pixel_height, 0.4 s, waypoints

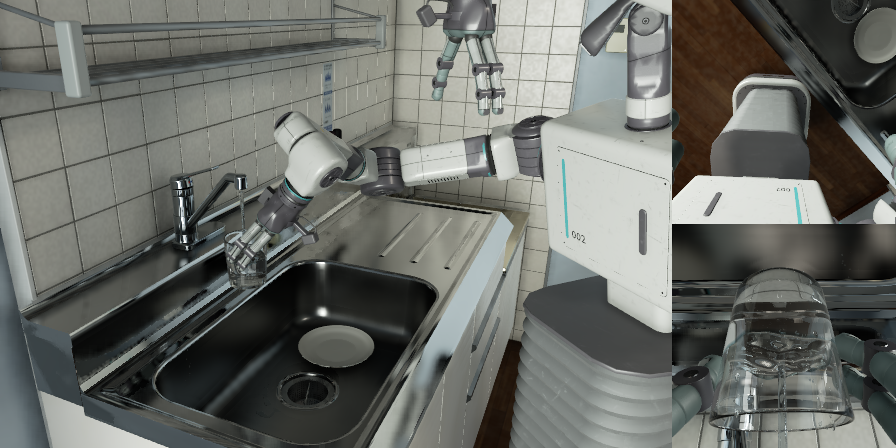R -161 421 965, -57 79 23, -37 0 -93, 67, tips 0 -45 145, 12 38 146, -12 40 146. L 192 123 868, 0 100 0, -34 0 94, 126, tips 0 75 145, 12 -74 147, -12 -74 147. Camera 759, 0 35 94, 100 0 0

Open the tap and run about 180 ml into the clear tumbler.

R249251339500500500485t500528495i500480497m500477496 L462096636500500500500
